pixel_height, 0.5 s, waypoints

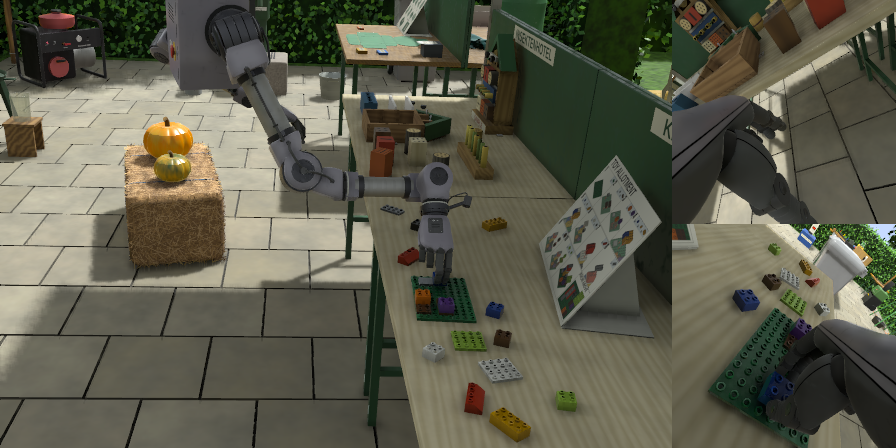R 274 788 1514, 2 100 -1, 0 -1 -100, 25, tips 15 26 124, 22 67 125, 5 67 125, -12 43 56, -28 40 51. L -143 793 2508, 0 100 0, -95 0 -31, 96, tips 15 12 123, 26 -105 124, 5 -106 125, -16 -106 122, -40 -102 103. Base. Camera 819, 2 40 91, 100 -4 0

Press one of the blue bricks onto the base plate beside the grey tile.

R438276023500500500485t504533486i498481494m500483493r500499501l500500500 L285140025
